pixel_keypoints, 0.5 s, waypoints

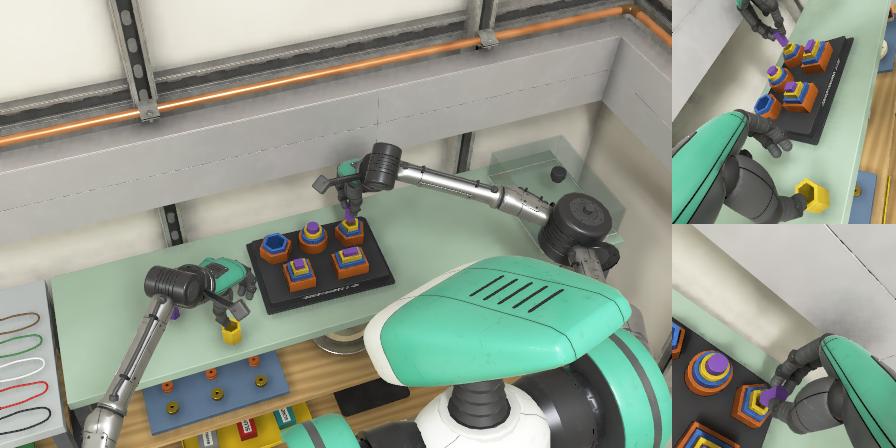R 30 -33 1469, 0 67 74, -33 -70 63, 9, tips 15 36 125, 24 59 125, 7 59 125, -10 43 56, -22 42 51. L -174 143 1340, 3 62 78, -44 71 -55, 49, tips 15 -15 124, 24 -78 125, 7 -79 125, -10 -40 66, -21 -39 59. Base. Camera 1975, 0 -69 -73

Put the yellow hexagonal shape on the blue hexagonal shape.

R515404500516477502513467498t500515495i499494498m499491496r500500500l501499501 L384581509386661509402618508t500500500i500500500m500500500r500500500l500500499 B500500500
